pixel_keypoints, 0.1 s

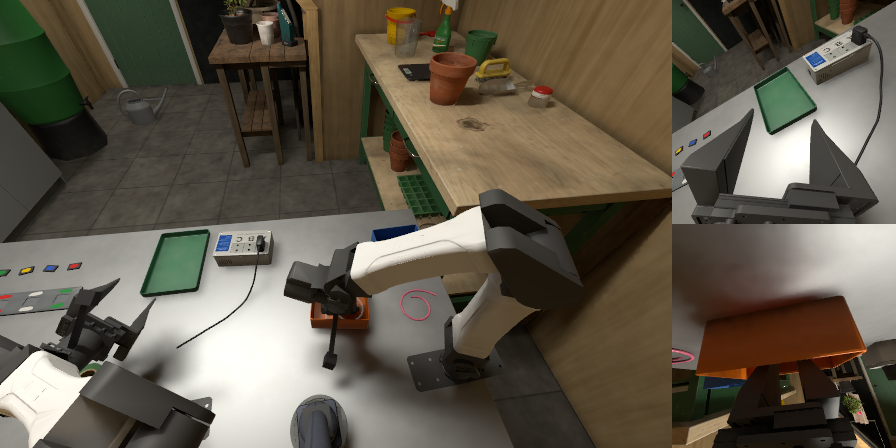R 6 193 669, 0 14 99, -100 1 0, 22. L -406 139 570, 6 -39 92, 80 57 19, 75. Camera 645, 0 -68 -73

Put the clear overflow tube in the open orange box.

R503636497511622497494622498
